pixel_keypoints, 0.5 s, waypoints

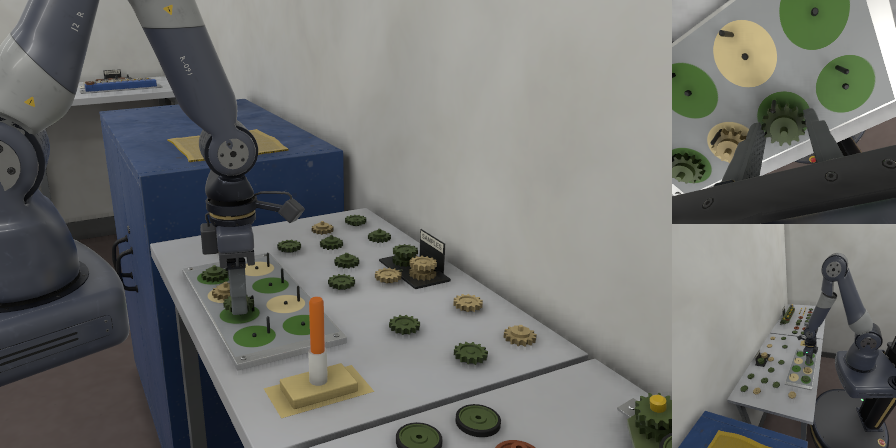R -142 106 954, 1 93 36, 20 35 -92, 42. Base. Camera 1275, -1 -93 -36

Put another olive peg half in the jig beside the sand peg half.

R398506506402604511404639500 B500500500
